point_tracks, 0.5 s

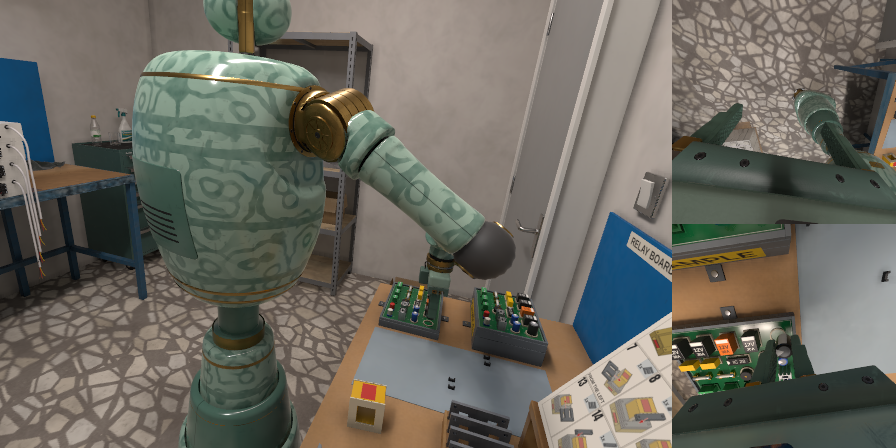R 248 223 915, -7 95 32, -22 30 -93, 20. L -314 -330 1270, -7 95 31, 77 25 -59, 110. Base. Camera 554, 7 -95 -32
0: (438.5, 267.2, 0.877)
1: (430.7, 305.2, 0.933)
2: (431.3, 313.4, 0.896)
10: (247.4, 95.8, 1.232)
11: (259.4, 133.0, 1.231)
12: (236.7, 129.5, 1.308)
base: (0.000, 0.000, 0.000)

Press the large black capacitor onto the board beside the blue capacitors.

0: (436.2, 271.3, 0.891)
1: (429.4, 310.6, 0.938)
2: (428.8, 314.6, 0.920)
10: (247.3, 95.8, 1.232)
11: (259.3, 132.9, 1.231)
12: (236.7, 129.5, 1.308)
